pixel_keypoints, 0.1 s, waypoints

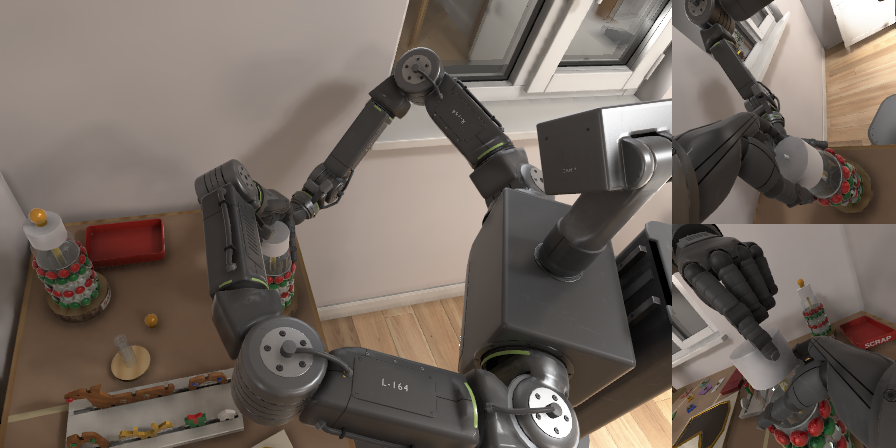R -125 60 903, -6 93 -37, -99 -10 -10, 67, tips 12 -2 106, 18 77 106, 4 78 105, -10 78 102, -24 89 84. L -118 14 857, -13 65 75, -61 55 -58, 47, tips 12 1 104, 12 -79 105, 5 -37 62, -9 -34 53, -18 -33 47. Base. Camera 915, 14 -65 -74

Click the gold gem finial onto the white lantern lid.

R442462500455546499418541501t501513502i499488500m500494500r499498500l500500500 L439416442426509443451474452t500500500i500500500m500500500r500500502l501500500 B500500500
